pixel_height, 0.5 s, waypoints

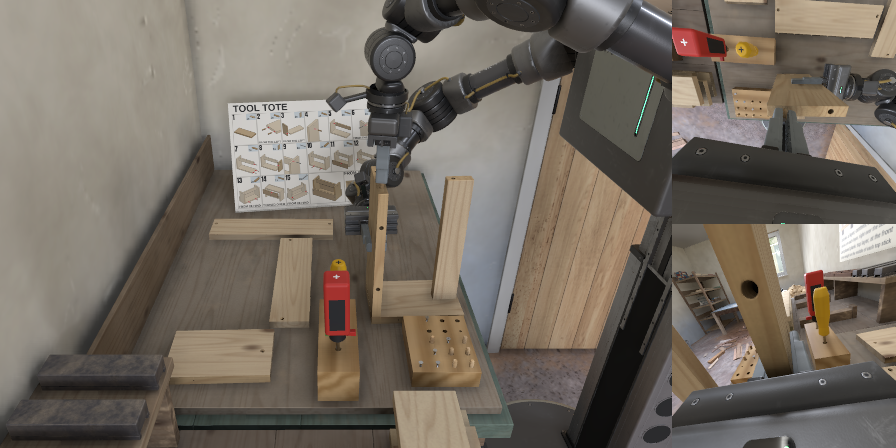R 84 566 881, 5 0 -100, -100 1 -5, 18. L 85 398 849, 0 100 0, 16 0 99, 6. Base. Camera 741, 0 51 86, 100 -1 0

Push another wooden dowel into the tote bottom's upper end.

R375244175500500499482 L381173342500500499514 B500500500
